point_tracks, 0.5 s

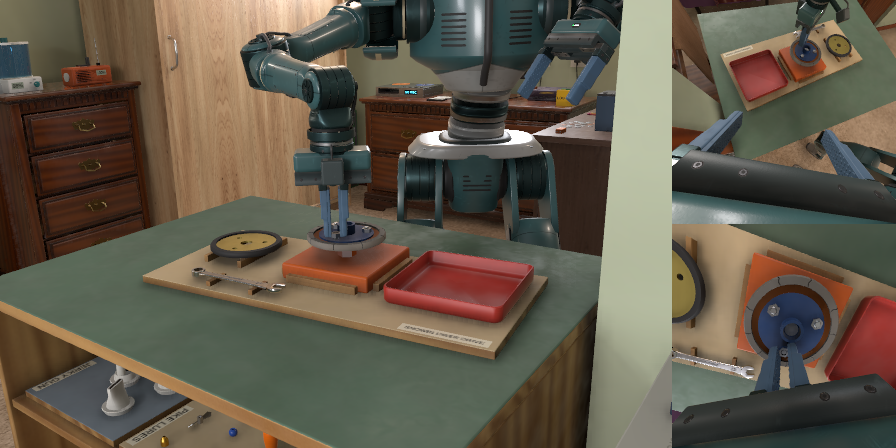R -1 6 1012, 5 95 30, 100 -4 -1, 12. L 337 -208 1052, -53 85 3, -36 -25 90, 110. Base. Camera 396, -4 -95 -30
0: (330.8, 148.8, 0.976)
1: (324.0, 227.2, 1.012)
2: (345.2, 226.3, 1.012)
10: (589.3, 26.1, 1.049)
11: (523.2, 88.4, 1.111)
12: (576.5, 94.7, 0.994)
base: (0.000, 0.000, 0.000)

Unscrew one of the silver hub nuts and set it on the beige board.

0: (330.8, 148.3, 0.976)
1: (319.0, 226.9, 1.012)
2: (350.0, 225.6, 1.012)
10: (589.3, 26.1, 1.049)
11: (523.2, 88.4, 1.111)
12: (576.6, 94.6, 0.994)
